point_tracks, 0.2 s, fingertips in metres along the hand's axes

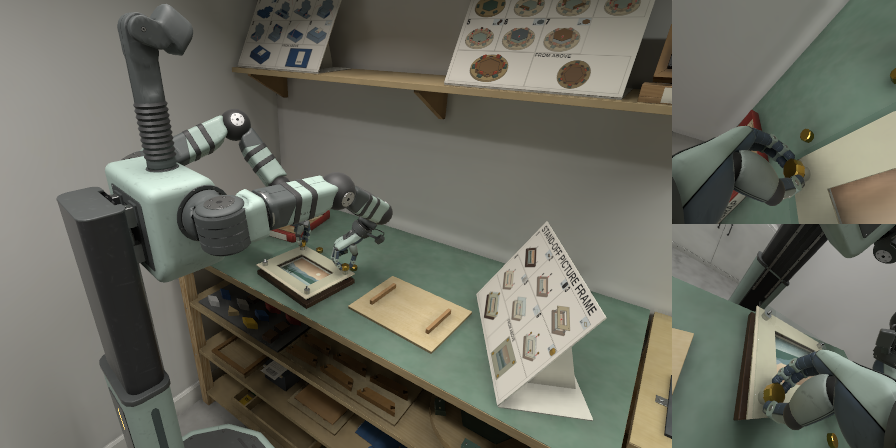R 28 130 1317, 2 90 43, -100 5 -7, 19, tips 12 22 104, 20 54 105, 5 53 105, -9 36 47. L -117 60 1458, -1 90 44, -41 40 -82, 19, tips 13 -24 104, 19 -55 105, 5 -56 105, -9 -36 47. Base. Camera 1617, -1 -90 -43
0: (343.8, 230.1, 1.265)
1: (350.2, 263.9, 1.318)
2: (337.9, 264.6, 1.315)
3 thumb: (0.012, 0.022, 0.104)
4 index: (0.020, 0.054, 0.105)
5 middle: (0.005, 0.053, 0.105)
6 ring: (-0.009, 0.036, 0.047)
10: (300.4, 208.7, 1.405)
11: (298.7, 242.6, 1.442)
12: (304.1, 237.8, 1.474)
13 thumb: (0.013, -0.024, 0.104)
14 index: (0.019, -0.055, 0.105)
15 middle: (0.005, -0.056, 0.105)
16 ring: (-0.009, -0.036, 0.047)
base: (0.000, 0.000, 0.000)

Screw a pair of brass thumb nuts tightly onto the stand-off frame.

0: (343.7, 229.8, 1.264)
1: (347.2, 264.5, 1.313)
2: (340.1, 263.2, 1.321)
3 thumb: (0.013, 0.035, 0.101)
4 index: (0.019, 0.049, 0.104)
5 middle: (0.005, 0.050, 0.104)
10: (300.2, 208.6, 1.407)
11: (298.6, 241.2, 1.453)
12: (304.3, 239.0, 1.467)
13 thumb: (0.015, -0.039, 0.099)
14 index: (0.019, -0.047, 0.103)
15 middle: (0.004, -0.048, 0.102)
